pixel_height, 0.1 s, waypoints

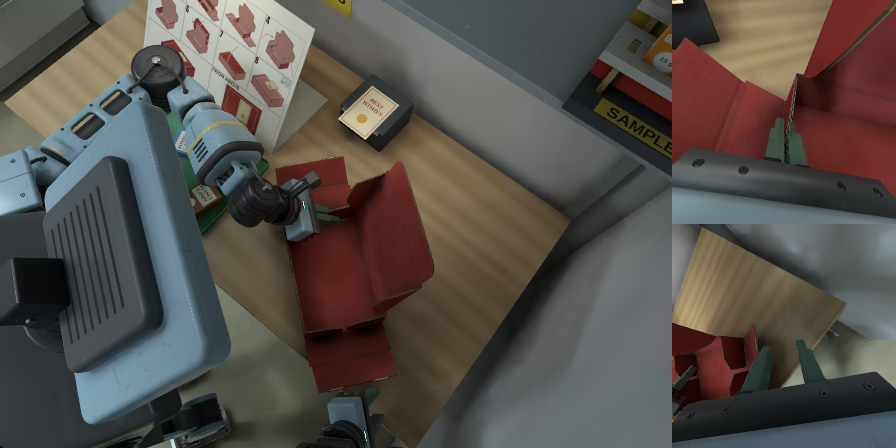R 89 922 28, 43 80 42, 19 37 -91, 34. L 17 980 399, 68 71 16, 22 0 -97, 3. Base. Camera 1003, 2 93 37, 100 -3 0

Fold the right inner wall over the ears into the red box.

R373408062507500501500 L331218014500501500498 B500500500
